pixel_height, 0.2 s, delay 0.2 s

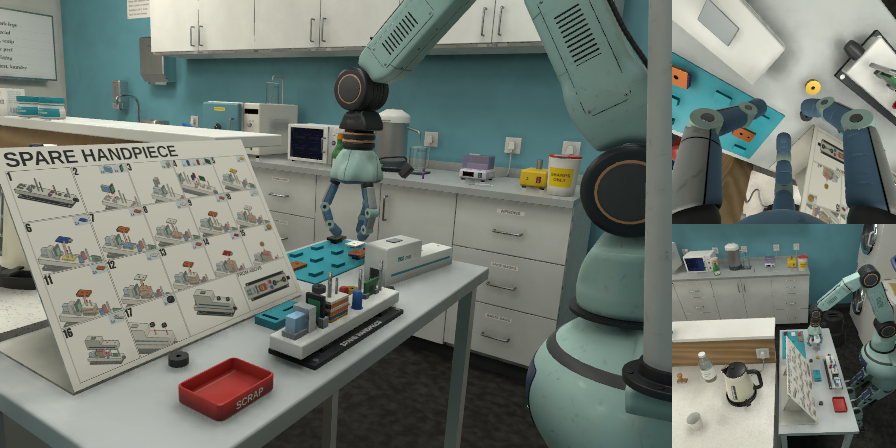R 42 221 956, -1 100 -1, -49 -1 -87, 42, tips 0 -29 146, 25 15 146, -25 14 147. Base. Camera 327, 1 22 98, 100 -4 0

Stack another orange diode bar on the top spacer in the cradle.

R358224093501495500501t500500500i499500500m500500500
